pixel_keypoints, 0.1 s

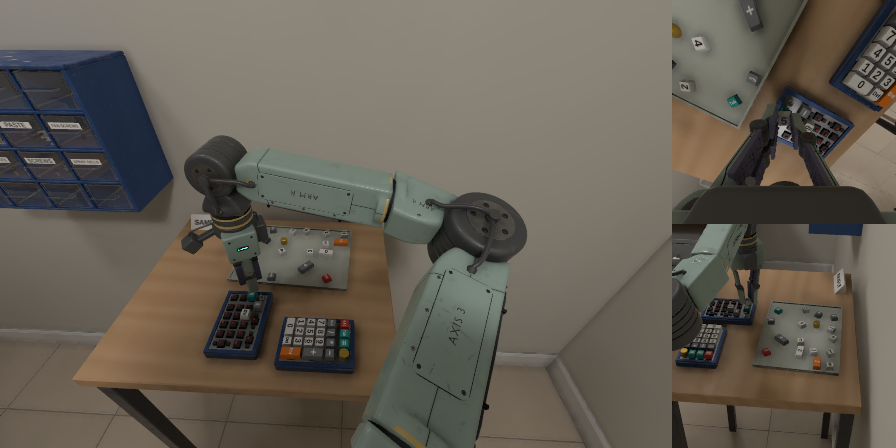R -166 109 562, 0 78 63, 43 57 -70, 15. Base. Camera 509, 0 -78 -62

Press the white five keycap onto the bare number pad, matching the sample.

R390528456400593451410605469 B500500500
